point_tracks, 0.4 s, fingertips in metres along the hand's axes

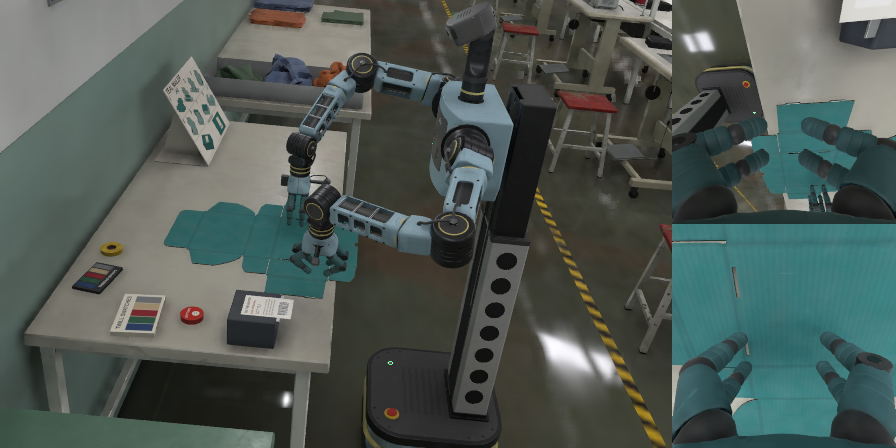R -116 -30 2051, -8 87 49, -5 48 -87, 75, tips 19 -46 131, 19 46 131, -19 46 131, -19 -46 131. L -43 116 1691, -6 74 67, -99 -15 7, 28, tips 19 22 109, 19 -22 109, -19 -22 109, -19 22 109. Base. Camera 1807, 8 -87 -48
0: (298.6, 176.7, 1.993)
1: (297.9, 205.6, 2.092)
2: (294.6, 220.6, 2.009)
3 thumb: (0.019, -0.046, 0.131)
4 index: (0.019, 0.046, 0.131)
5 middle: (-0.019, 0.046, 0.131)
6 ring: (-0.019, -0.046, 0.131)
10: (319.7, 234.8, 1.610)
11: (307.7, 268.6, 1.692)
12: (327.1, 271.6, 1.689)
13 thumb: (0.019, 0.022, 0.109)
14 index: (0.019, -0.022, 0.109)
15 middle: (-0.019, -0.022, 0.109)
16 ring: (-0.019, 0.022, 0.109)
base: (0.000, 0.000, 0.000)

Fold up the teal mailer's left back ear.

0: (298.3, 176.8, 1.994)
1: (297.6, 205.7, 2.093)
2: (294.3, 220.7, 2.010)
10: (296.7, 228.1, 1.668)
11: (287.4, 262.2, 1.749)
12: (304.3, 255.9, 1.766)
13 thumb: (0.019, 0.023, 0.109)
14 index: (0.019, -0.022, 0.108)
15 middle: (-0.019, -0.022, 0.108)
16 ring: (-0.019, 0.022, 0.108)
